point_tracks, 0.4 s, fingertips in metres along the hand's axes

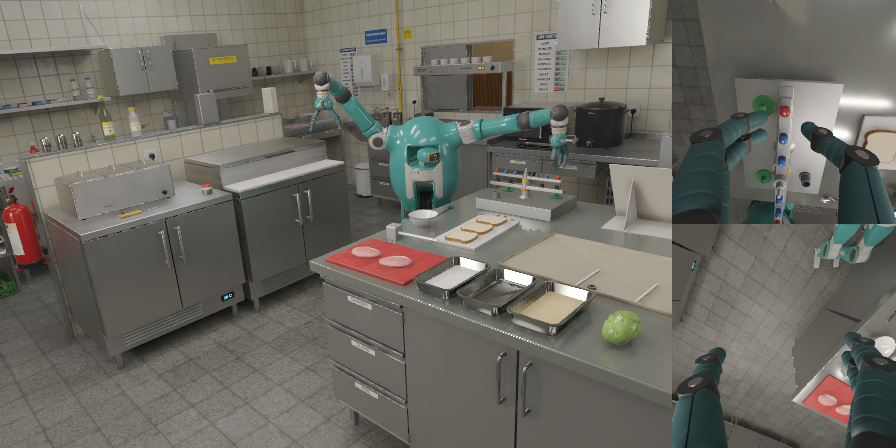R -49 -473 2529, 8 94 32, 98 -2 -20, 126, tips 0 -75 146, 12 74 147, -12 74 147. L 997 -263 2307, 14 93 35, -73 34 -60, 36, tips 0 27 146, 12 -26 146, -12 -26 147. Base. Camera 792, -9 -94 -32
0: (322.8, 101.8, 2.491)
1: (310.6, 127.5, 2.544)
2: (339.7, 125.8, 2.514)
3 thumb: (0.000, -0.075, 0.146)
4 index: (0.012, 0.074, 0.147)
5 middle: (-0.012, 0.074, 0.147)
10: (558.0, 137.8, 2.265)
11: (554.6, 165.9, 2.291)
12: (560.6, 162.5, 2.324)
13 thumb: (0.000, 0.027, 0.146)
14 index: (0.012, -0.026, 0.146)
15 middle: (-0.012, -0.026, 0.147)
base: (0.000, 0.000, 0.000)

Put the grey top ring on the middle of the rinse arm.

10: (558.0, 137.9, 2.265)
11: (554.6, 166.0, 2.291)
12: (560.6, 162.6, 2.324)
13 thumb: (0.000, 0.028, 0.146)
14 index: (0.012, -0.025, 0.146)
base: (0.009, -0.009, 0.002)
